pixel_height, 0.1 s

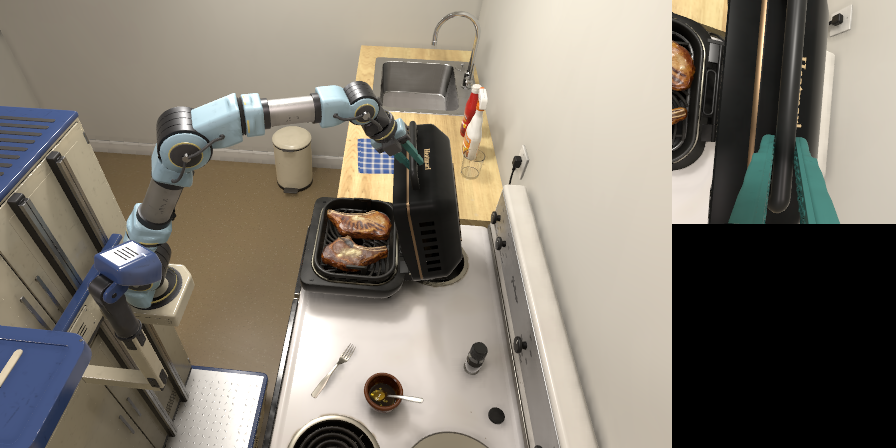R 193 692 890, 58 79 21, 81 -58 -9, 18. Camera 1144, 0 71 70, 100 0 0

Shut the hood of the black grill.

R411162447500500501496
